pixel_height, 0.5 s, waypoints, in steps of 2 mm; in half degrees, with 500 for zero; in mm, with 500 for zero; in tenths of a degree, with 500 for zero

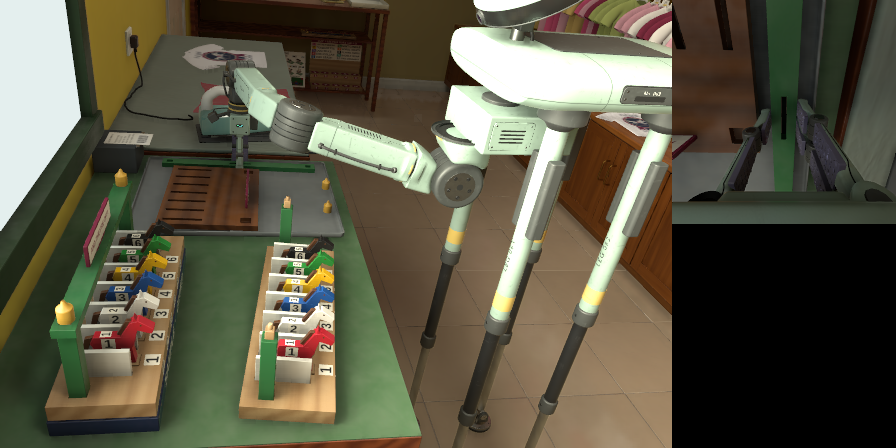R -204 659 1428, 0 100 0, -12 0 99, 30. Base. Camera 1524, 5 50 86, 99 -10 0

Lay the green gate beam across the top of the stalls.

R240136472500506500489 B500500500
